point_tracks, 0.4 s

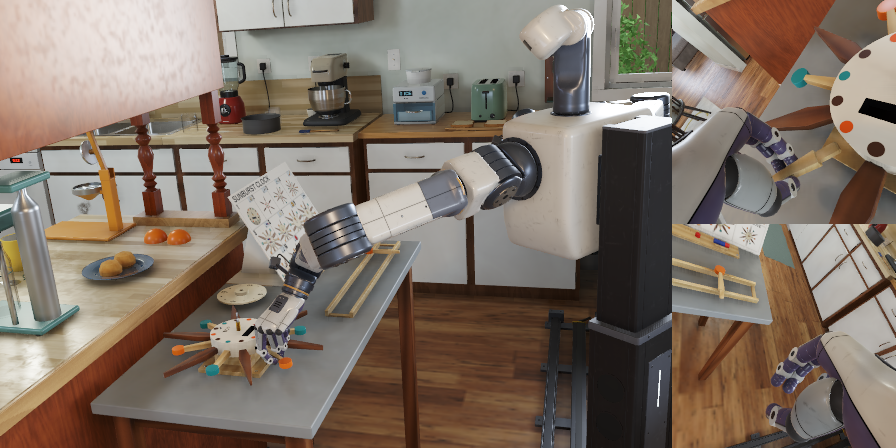R 445 -91 2087, 7 95 30, -60 -20 77, 17, tips 15 31 124, 24 63 126, 6 64 125, -10 40 66, -21 39 60. L -131 283 1585, 7 95 29, 73 -25 63, 6, tips 15 -35 123, 23 -55 125, 7 -56 124, -10 -43 55, -22 -42 51. Base. Camera 1593, -8 -95 -30
0: (492.3, 149.2, 2.051)
1: (497.8, 191.9, 2.073)
2: (487.6, 189.7, 2.102)
3: (0.015, 0.031, 0.124)
4: (0.024, 0.063, 0.126)
5: (0.006, 0.064, 0.125)
6: (-0.010, 0.040, 0.066)
7: (-0.021, 0.039, 0.060)
10: (268.9, 303.5, 1.550)
11: (278.9, 353.0, 1.594)
12: (269.4, 357.3, 1.577)
13: (0.015, -0.035, 0.123)
14: (0.023, -0.055, 0.125)
15: (0.007, -0.056, 0.124)
16: (-0.010, -0.043, 0.055)
17: (-0.022, -0.042, 0.051)
base: (0.000, 0.000, 0.000)

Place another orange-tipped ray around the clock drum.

0: (492.3, 149.2, 2.052)
1: (497.8, 192.0, 2.073)
2: (487.6, 189.8, 2.102)
10: (268.9, 301.3, 1.561)
11: (276.5, 351.9, 1.599)
12: (269.5, 355.1, 1.585)
13: (0.016, -0.051, 0.118)
14: (0.022, -0.046, 0.122)
15: (0.006, -0.049, 0.121)
